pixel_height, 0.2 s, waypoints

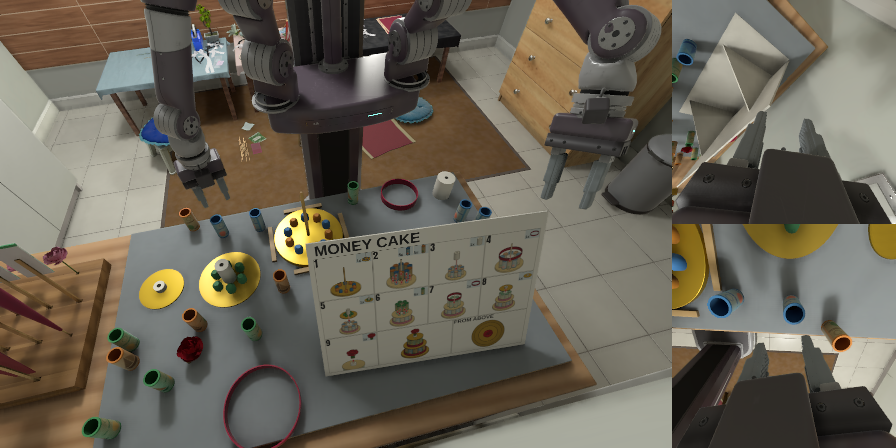R -321 603 534, -1 100 0, -89 -1 -46, 44. L 361 404 346, -8 86 -51, 66 -33 -67, 44. Base. Camera 725, -2 81 59, 100 3 0

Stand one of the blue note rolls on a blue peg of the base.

R239202114500485499500 L550197267512536476500 B500500500
